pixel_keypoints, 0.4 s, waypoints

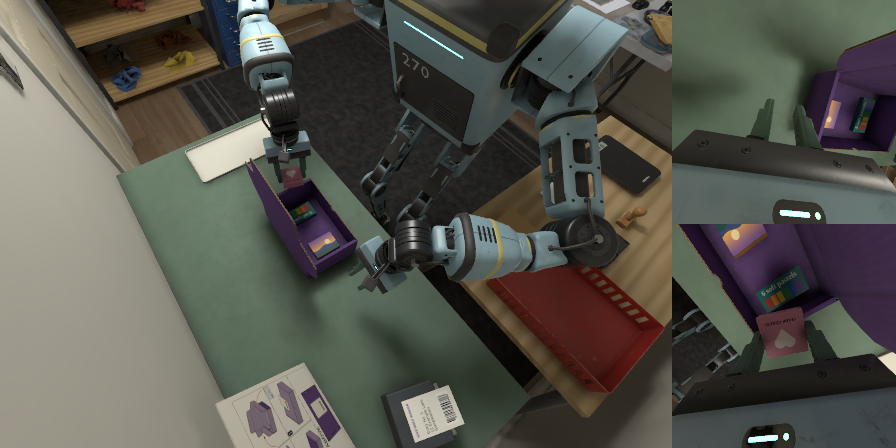R -124 -135 889, 1 62 78, -96 23 -18, 55. L 54 131 767, -44 46 77, -53 -83 18, 28. Base. Camera 857, 4 -48 -87

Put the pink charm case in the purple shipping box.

R465420470482461478461477471 L550554501516568501527594501 B500500500
